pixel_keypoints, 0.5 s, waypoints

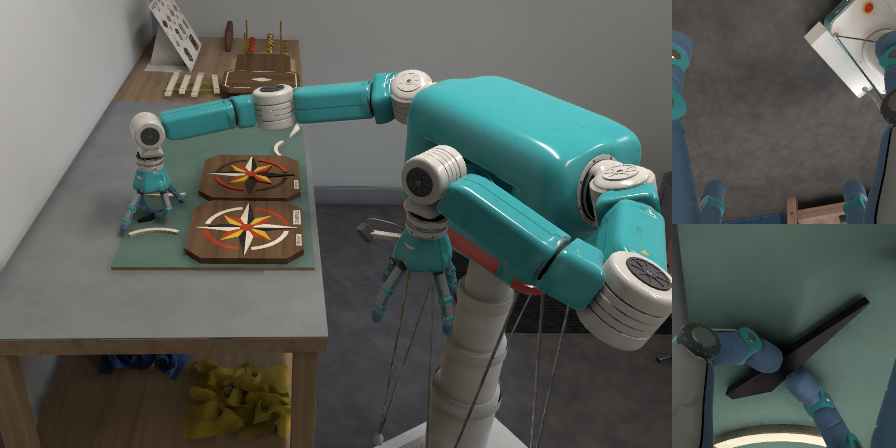R -430 -19 1553, -6 87 48, 84 31 -45, 9, tips 0 -11 111, 90 0 114, 0 11 111, -91 0 113. L 122 117 1001, -5 86 50, -54 -45 71, 126, tips 0 73 123, 73 0 123, 0 -73 123, -73 0 123. Base. Camera 793, 5 -86 -50

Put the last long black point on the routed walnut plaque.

R315406494316474493322478496t500502498i497500502m500497498r503500501 L588512500 B500500500
